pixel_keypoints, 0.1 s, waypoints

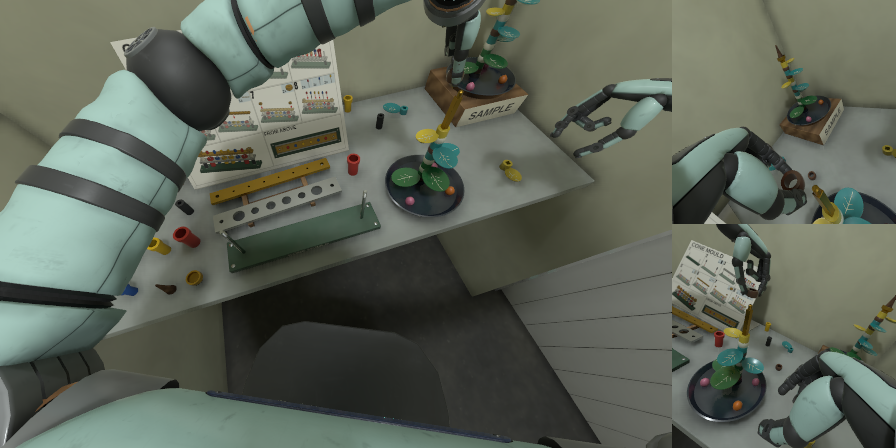R 369 -131 352, -38 54 75, -32 -84 44, 20, tips 12 17 104, 13 62 106, 5 36 62. L 187 -238 350, 33 49 81, -19 87 -45, 11, tips 13 -23 104, 13 -55 105, 6 -38 53. Base. Camera 466, -3 -46 -89

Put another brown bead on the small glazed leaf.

R849249502743389497722361503t500500500i500500500m500500500 L640137517628292518627281504t501489498i501510497m500500500 B500500500
